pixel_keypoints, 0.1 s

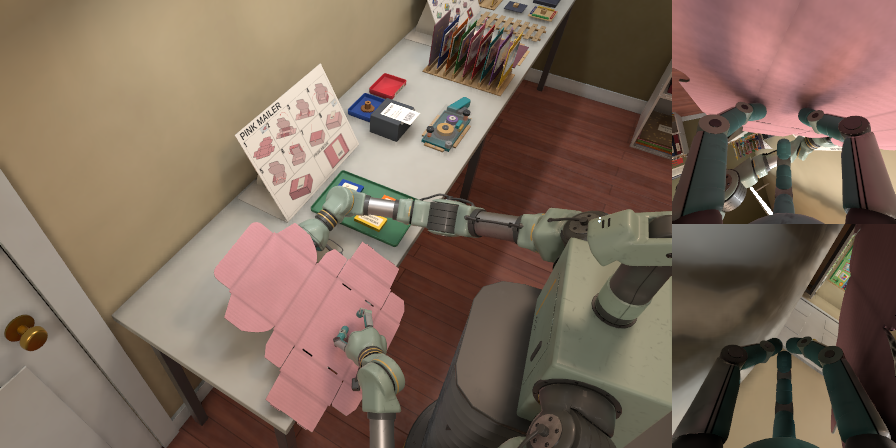R -135 110 1307, -65 72 -22, -22 -46 -86, 6, tips 0 -11 146, 9 6 147, -9 6 146. L 51 251 1217, -16 -25 96, -96 27 -10, 44, tips 0 27 146, 29 -14 147, -26 -15 147. Base. Camera 1105, 0 -66 -75

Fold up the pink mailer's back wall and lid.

R476509495450564491448560496t500499501i500500500m499499500 L527684503505659506532645504t500508502i499500499m499500500 B500500500
